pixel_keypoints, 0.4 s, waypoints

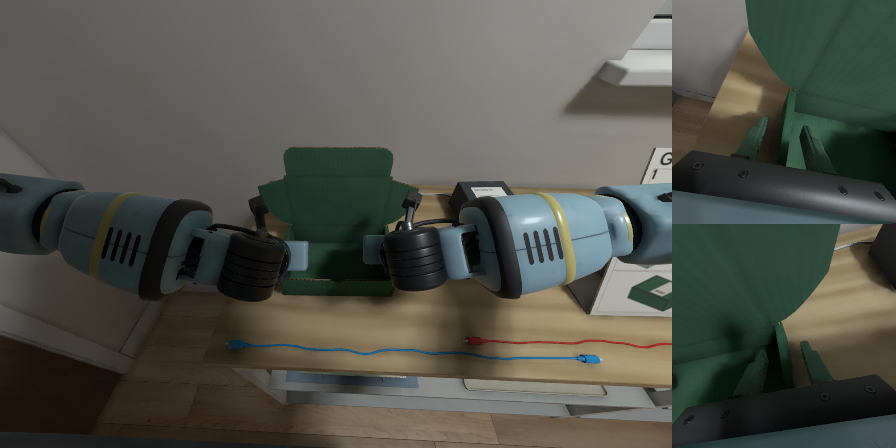R 106 45 516, 3 1 100, 100 1 -3, 46. L -102 53 511, 2 0 100, 100 1 -2, 46. Base. Camera 454, 0 -67 -74

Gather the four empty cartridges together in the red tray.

R562540481533530486564531485 L435547481466537485435536485
